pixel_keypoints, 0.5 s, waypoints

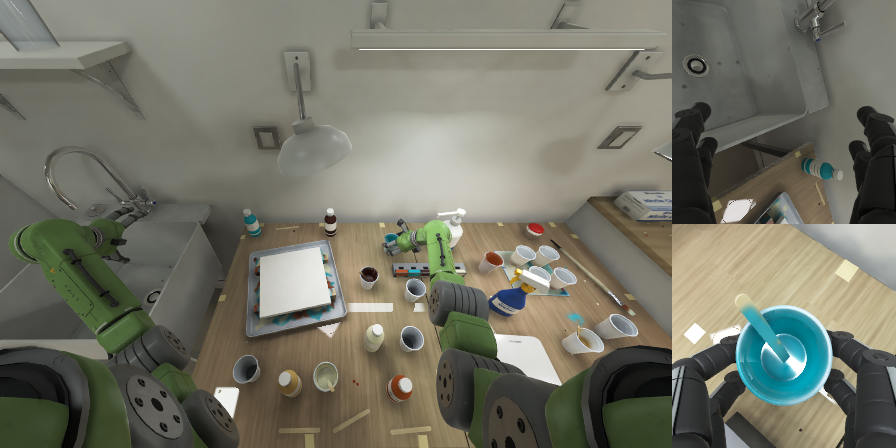R 241 88 967, -37 22 90, 76 -48 43, 45, tips 18 -31 146, 18 31 146, -18 28 146, -18 -29 146. L -625 33 671, -30 0 95, 29 -95 9, 126, tips 18 74 147, 18 -74 147, -18 -74 147, -18 74 147. Base. Head 0 48. Camera 833, 0 -67 -74

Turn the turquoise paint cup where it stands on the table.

R574523506550535505557525501t500502500i500495499m500499500r500503500 L264519502301481502283550501 B500500500 E501499
